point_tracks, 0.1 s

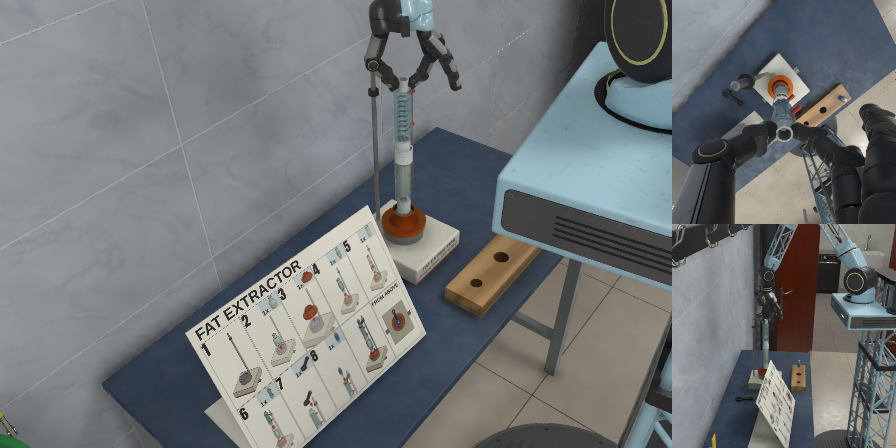R 128 -277 1219, 11 71 69, 99 -12 -3, 13, tips 0 -19 175, 30 98 175, 0 17 177, -30 94 176. Camera 1033, -7 -76 -65
0: (400.0, 19.2, 1.136)
1: (393.7, 79.0, 1.220)
2: (410.7, 76.9, 1.219)
3: (0.000, -0.019, 0.175)
4: (0.030, 0.098, 0.175)
5: (0.000, 0.017, 0.177)
6: (-0.030, 0.094, 0.176)

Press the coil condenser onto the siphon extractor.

0: (399.6, 21.3, 1.139)
1: (396.8, 80.3, 1.222)
2: (407.2, 78.9, 1.222)
3: (0.000, 0.005, 0.164)
4: (0.030, 0.099, 0.175)
5: (0.000, -0.020, 0.157)
6: (-0.030, 0.095, 0.176)
